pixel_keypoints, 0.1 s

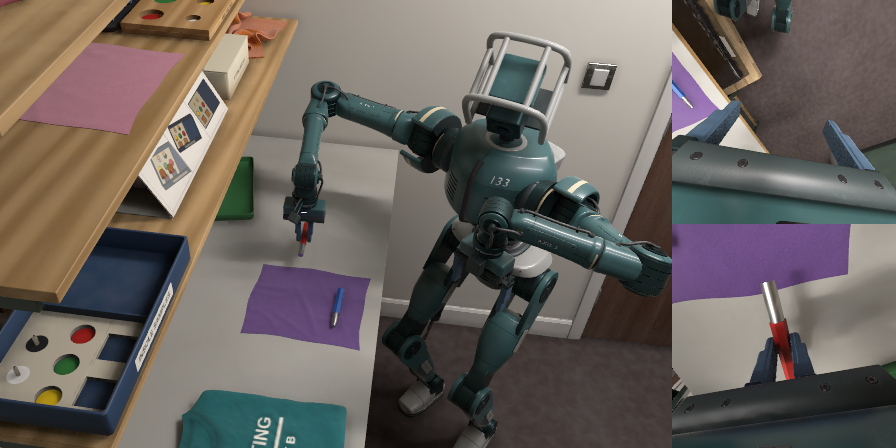R -89 35 1865, -5 76 65, -99 -10 3, 19. L 310 143 1464, -3 76 65, 68 49 -55, 110. Base. Camera 2166, 3 -76 -65

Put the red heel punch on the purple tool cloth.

R479484480483536481472534481 L650536500 B500500500
